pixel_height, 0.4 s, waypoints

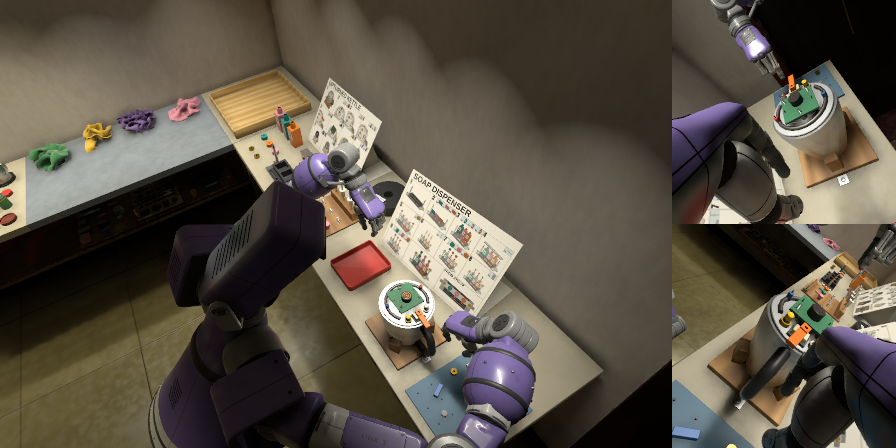R 194 978 458, 0 100 0, -62 0 79, 22, tips 14 21 124, 15 73 125, 6 43 74, -10 40 66. L -1 890 779, 0 100 0, -63 1 78, 10, tips 15 -29 124, 16 -65 125, 7 -43 74, -10 -41 65. Base. Camera 1151, -8 74 67, 99 11 0

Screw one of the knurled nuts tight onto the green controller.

R456361096500551500499t500500500i500500500m500500500r500500499 L368229261500500500499t500499500i500501500m499500500r500500500 B500500500
